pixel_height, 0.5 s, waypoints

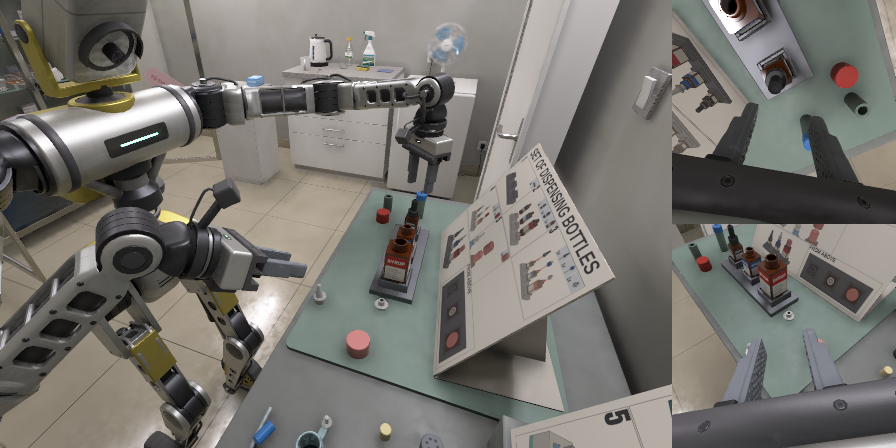R -69 328 375, 73 53 44, 60 -18 -78, 36. L 200 365 708, 0 100 0, -45 0 89, 50. Camera 525, 0 56 83, 100 0 0

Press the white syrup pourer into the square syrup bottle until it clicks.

R350283109514529507500 L421177158500395500500
